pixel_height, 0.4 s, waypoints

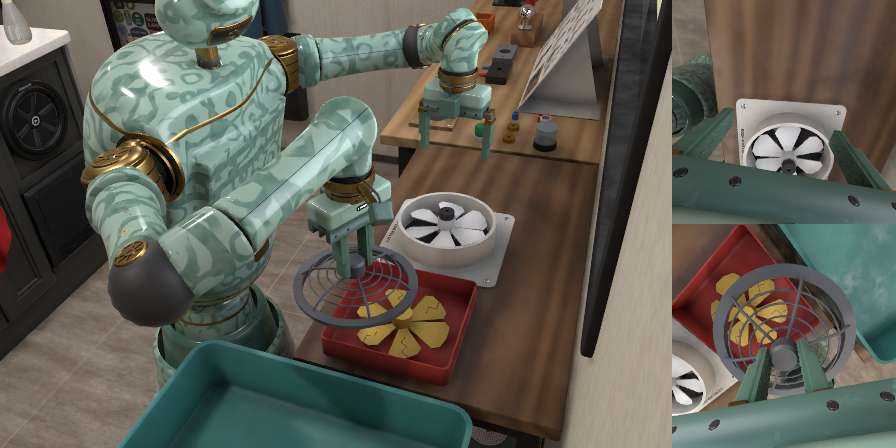R -12 563 684, 1 100 -1, -77 0 -64, 31. L 184 581 1034, 0 100 -1, 86 -1 -52, 110. Base. Camera 714, -4 58 81, 100 7 0

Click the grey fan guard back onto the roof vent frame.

R391225150501483500470 L457115147500468501500 B500500500
